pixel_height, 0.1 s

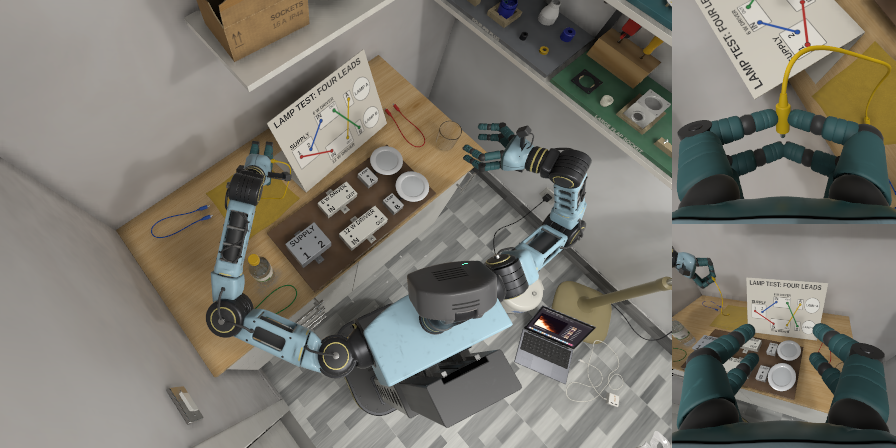R 358 847 541, -75 37 54, 58 0 81, 59, tips 19 -38 131, 19 38 131, -19 38 131, -19 -38 131. L -199 962 563, 4 65 76, -13 76 -64, 7, tips 19 10 108, 19 -13 109, -19 -6 107, -19 6 107. Base. Camera 1260, 0 94 35, 100 0 0

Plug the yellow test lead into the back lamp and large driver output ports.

R475142413500500500501t500500500i500500500m500500500r500500500 L278145349516528507493t500496497i500508495m500505497r500495497 B500500500
